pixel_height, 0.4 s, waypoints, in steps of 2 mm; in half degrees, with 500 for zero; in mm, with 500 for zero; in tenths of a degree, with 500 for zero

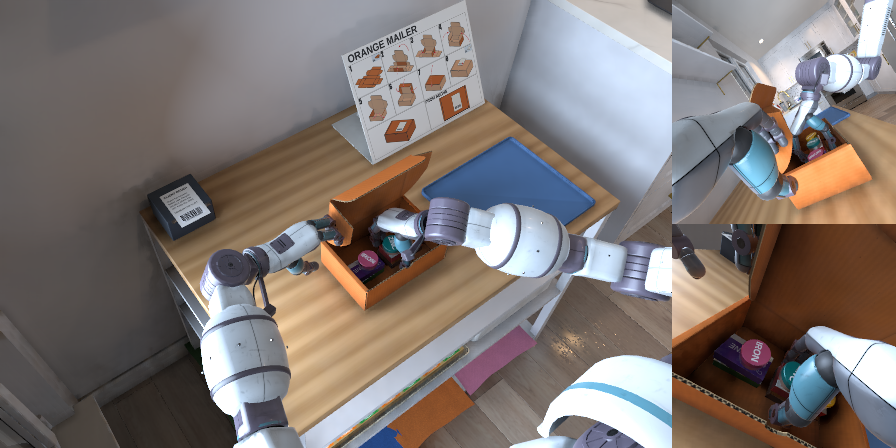R 144 1173 825, -1 100 0, -60 -1 80, 69, tips 21 14 153, 29 104 155, 6 103 154. L -15 1067 749, 44 80 40, -60 60 -53, 53, tips 21 -20 153, 30 -95 154, 6 -91 154. Base. Camera 1996, 1 79 61, 100 -1 0

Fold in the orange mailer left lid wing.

R391255405499500498504t500497500i501500500m500502501 L335230467503501496503t500499500i500499500m500493501 B500500500
